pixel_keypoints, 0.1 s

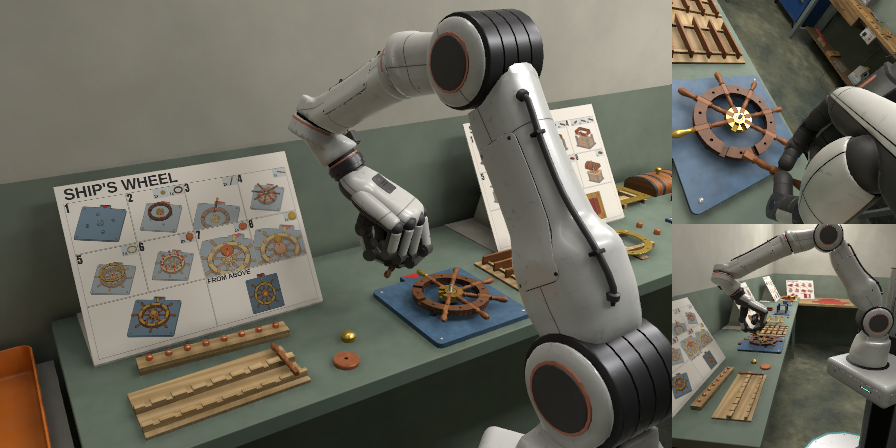R 101 79 1117, 0 92 40, 91 16 -39, 0, tips 25 54 154, 27 78 157, 9 64 89, -14 61 79, -31 60 72. Base. Camera 603, -1 -92 -38

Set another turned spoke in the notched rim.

R573484510566573511574578506t501506497i501495497m500500500r500500500l501500500
